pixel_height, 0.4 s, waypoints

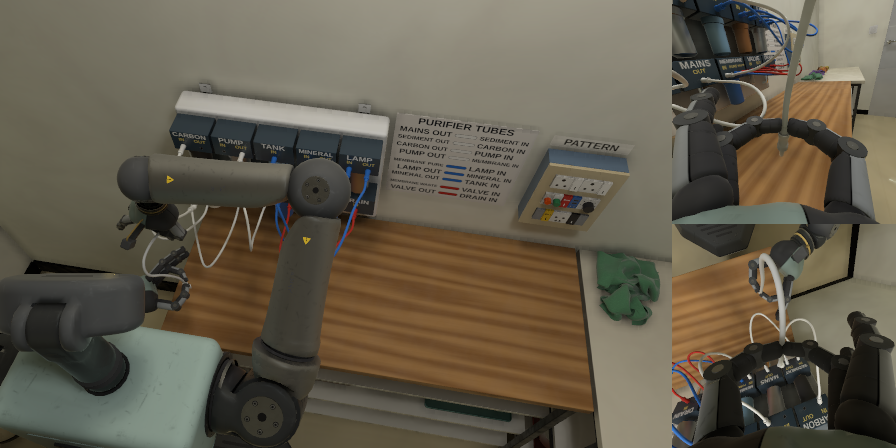R -364 919 600, -20 96 18, -91 -25 32, 0, tips 0 -10 130, 23 77 146, 0 5 131, -23 77 146. L -352 1144 598, 95 -8 30, 31 19 -93, 2, tips 0 11 129, 23 -78 145, 0 -8 130, -23 -82 143. Base. Camera 1329, 1 83 56, 100 -2 0

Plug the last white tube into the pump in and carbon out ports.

R177240388490514519500t500512492i500500500m500483488r500500500 L171274224508508520498t500491495i500501500m500515491r500503502 B500500500
